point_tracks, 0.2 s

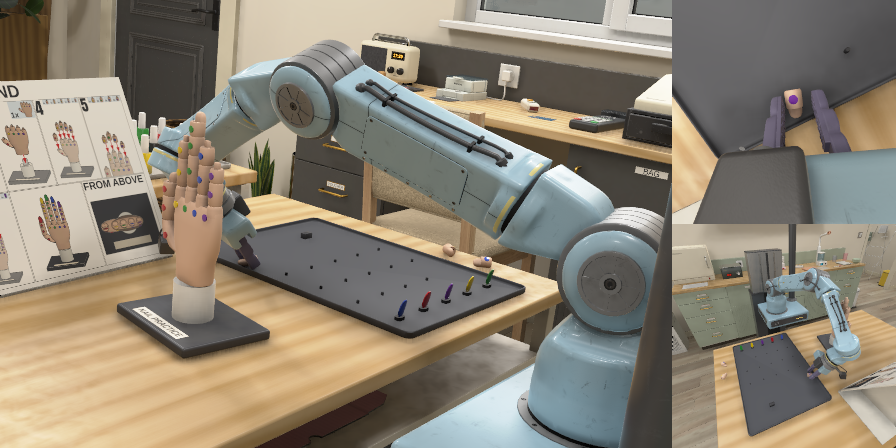R -146 47 1436, 42 76 51, 49 28 -82, 28. Base. Camera 466, 10 -96 -27
0: (205.5, 194.4, 1.375)
1: (236.4, 248.4, 1.455)
2: (248.8, 257.7, 1.416)
base: (0.000, 0.000, 0.000)

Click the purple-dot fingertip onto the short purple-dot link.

0: (205.5, 194.2, 1.375)
1: (239.9, 250.9, 1.444)
2: (245.1, 254.8, 1.427)
